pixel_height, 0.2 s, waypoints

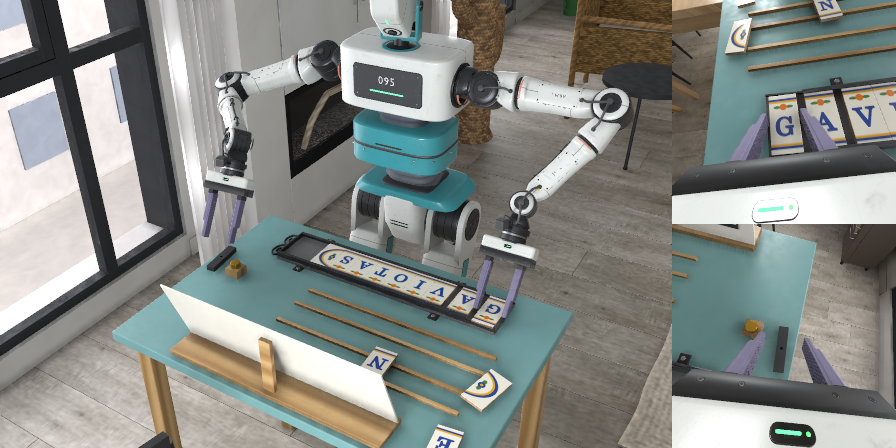R -355 1088 1722, -25 84 -49, -89 0 46, 70. L 328 1142 1446, -33 79 -52, -84 0 54, 60. Base. Camera 1168, -2 52 85, 100 4 0

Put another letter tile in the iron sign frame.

R217235081501500500500 L489307026500501500500 B500500500
